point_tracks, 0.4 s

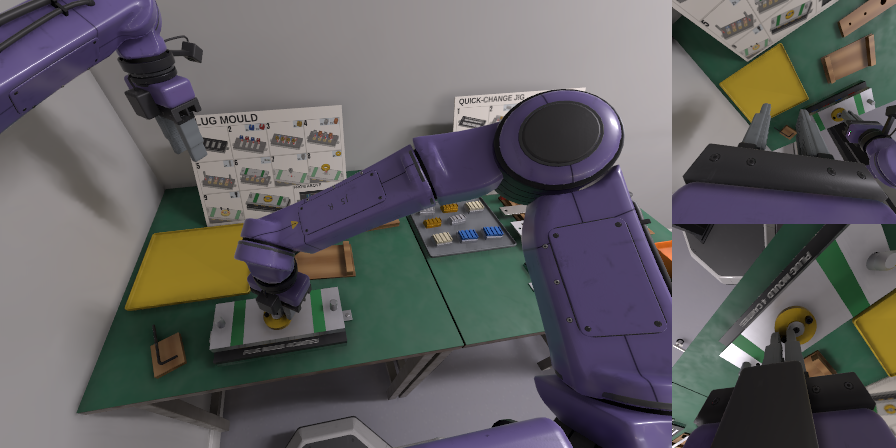R -96 168 535, 0 66 75, -92 -30 26, 9. L -269 -138 493, 0 66 75, 86 38 -34, 38. Base. Camera 596, 0 -67 -74
0: (276.9, 276.6, 0.445)
1: (292.8, 310.6, 0.531)
2: (280.1, 305.0, 0.539)
10: (154.9, 77.5, 0.404)
11: (198.6, 152.1, 0.484)
12: (177.5, 143.1, 0.503)
base: (0.000, 0.000, 0.000)

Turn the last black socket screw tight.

0: (277.2, 276.8, 0.445)
1: (289.8, 311.5, 0.530)
2: (283.6, 304.6, 0.539)
10: (154.9, 77.7, 0.404)
11: (198.5, 152.2, 0.484)
12: (177.4, 143.2, 0.503)
